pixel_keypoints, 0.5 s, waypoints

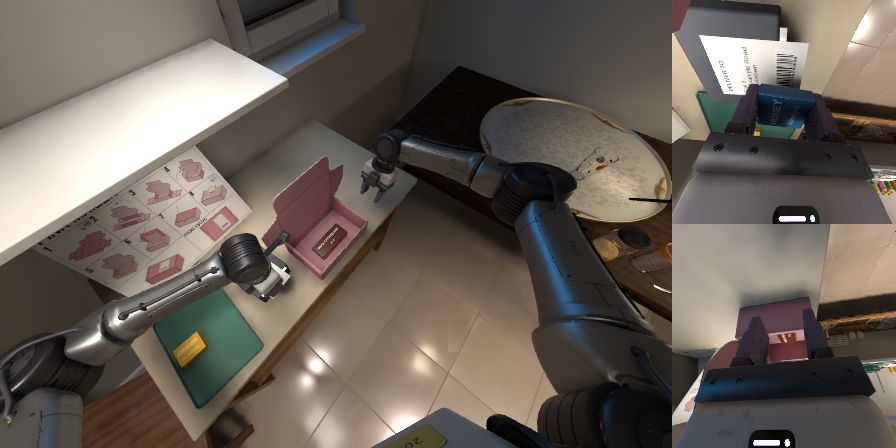R 117 -101 738, -20 66 73, 76 57 -30, 44. L -178 150 584, -1 49 87, 76 57 -31, 56. Base. Head -22 61. Camera 1490, 0 -48 -88

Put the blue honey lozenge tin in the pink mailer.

R547406500 L480485628491528610474507603 B500500500
